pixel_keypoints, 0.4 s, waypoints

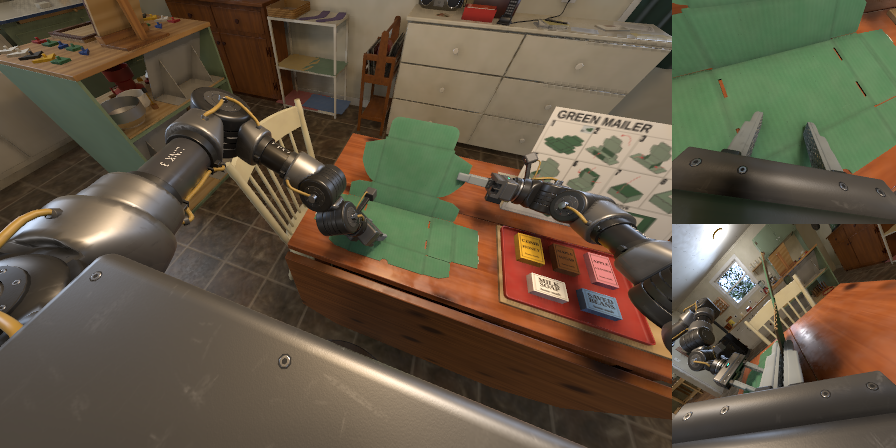R 359 -135 637, -89 -34 32, 43 -36 83, 3. L 117 16 668, 55 13 83, 57 67 -48, 56. Base. Head 20 55. Camera 1320, 0 -58 -81

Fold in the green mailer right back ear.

R678449493629432495629430522 L519503521545523519530498519 B500500500
